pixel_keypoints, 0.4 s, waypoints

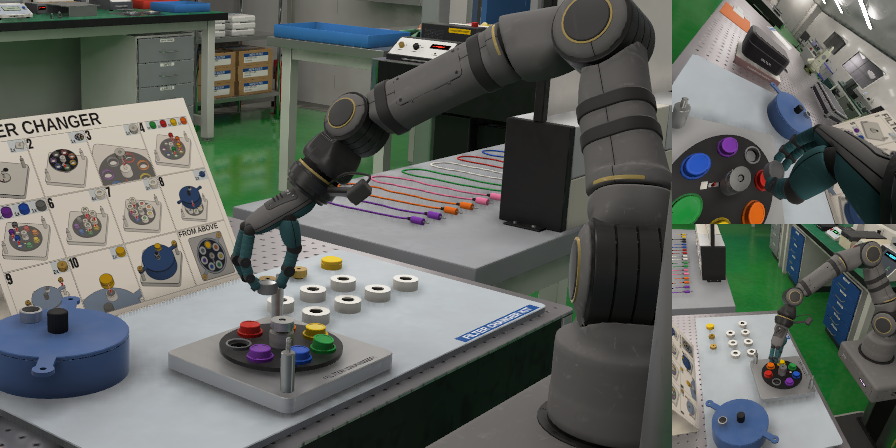R -82 68 1356, -3 96 26, -98 2 -17, 19, tips 13 24 104, 20 55 105, 6 55 105. Base. Camera 537, 4 -97 -26

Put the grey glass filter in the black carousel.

R403496486412640486392641487t501510498i499494498m500495498 B500501500
